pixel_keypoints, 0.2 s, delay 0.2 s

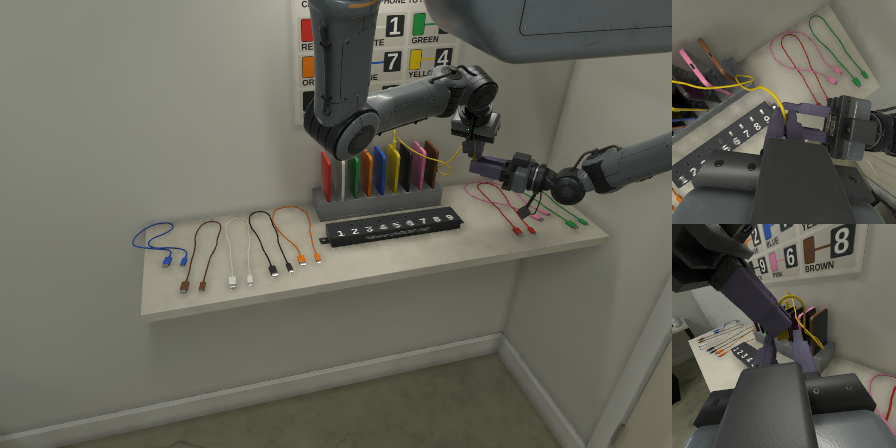R 335 -143 1210, -87 -28 40, 49 -48 73, 26. L 327 -171 1193, 24 48 85, 87 29 -40, 7. Base. Camera 1514, 1 -83 -56

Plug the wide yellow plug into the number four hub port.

R696430495642416497647406493 L637340500642391501633388499
